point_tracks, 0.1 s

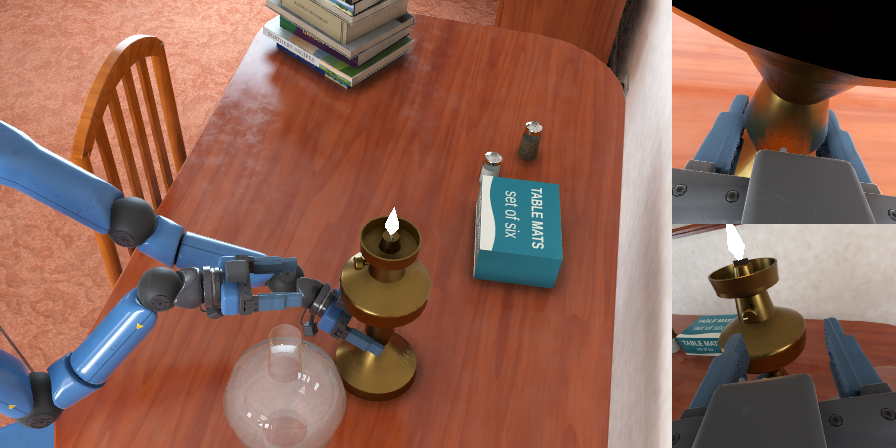R -75 99 1582, 99 -4 17, 15 71 -69, 68. L 93 220 1820, 87 50 -2, -39 65 -66, 61. Camera 2389, 4 -70 -71
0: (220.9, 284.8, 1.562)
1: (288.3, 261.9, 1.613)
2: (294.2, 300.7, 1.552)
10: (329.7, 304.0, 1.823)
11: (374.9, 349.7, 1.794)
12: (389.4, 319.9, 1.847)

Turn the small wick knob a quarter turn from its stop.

0: (241.6, 276.6, 1.595)
1: (307.7, 258.7, 1.634)
2: (312.6, 282.7, 1.595)
10: (329.9, 304.2, 1.823)
11: (375.9, 348.1, 1.797)
12: (388.8, 321.9, 1.844)
